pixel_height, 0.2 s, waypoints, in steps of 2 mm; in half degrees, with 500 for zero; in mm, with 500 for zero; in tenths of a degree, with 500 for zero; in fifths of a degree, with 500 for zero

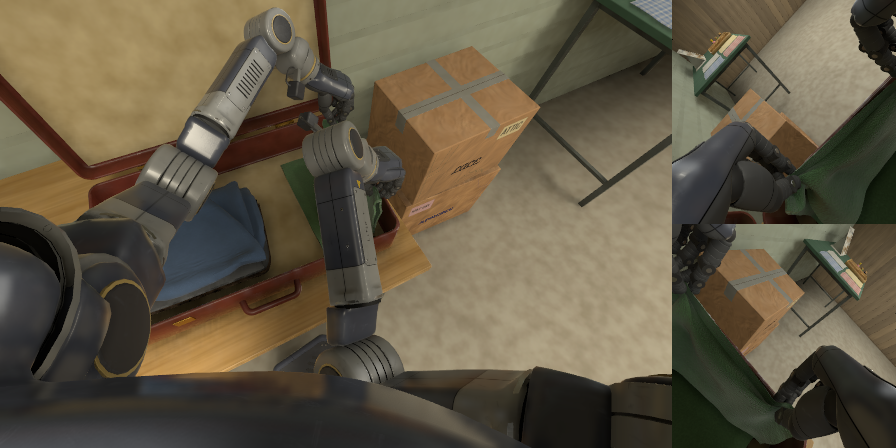R 74 545 364, 0 100 -1, 77 1 64, 3, tips 8 37 124, 18 52 126, 4 57 125, -13 50 122, -27 50 110. L 1 540 542, 0 100 0, -98 1 -19, 0, tips 21 -41 124, 21 -57 127, 5 -50 124, -13 -47 122, -27 -49 109. Base. Head 11 63. Camera 1497, 0 89 45, 100 0 0

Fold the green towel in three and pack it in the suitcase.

R370187472501501500497t511532486i502483493m501491496r501495497l500500500 L335122474500500500500t497473486i498525490m500505497r500499500l500499500 B500500500 E499500
